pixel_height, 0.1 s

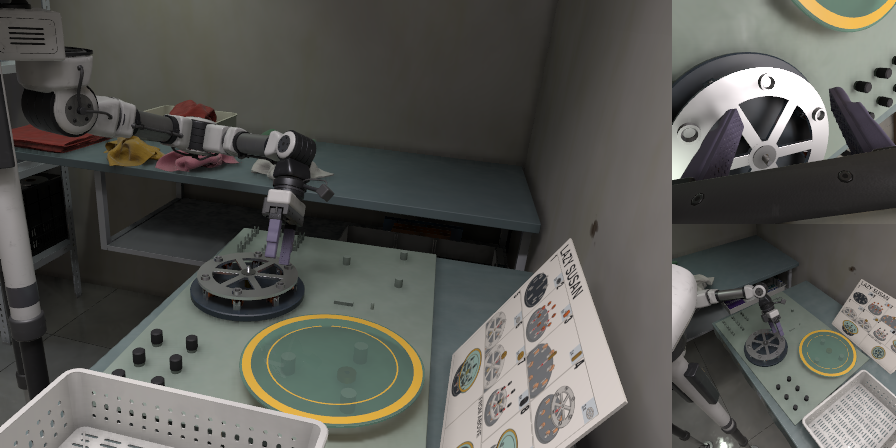R -83 460 994, -9 84 -53, -25 -54 -81, 76. Base. Camera 579, 2 36 93, 100 -7 0

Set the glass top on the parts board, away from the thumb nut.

R301260120482498504500 B500500500
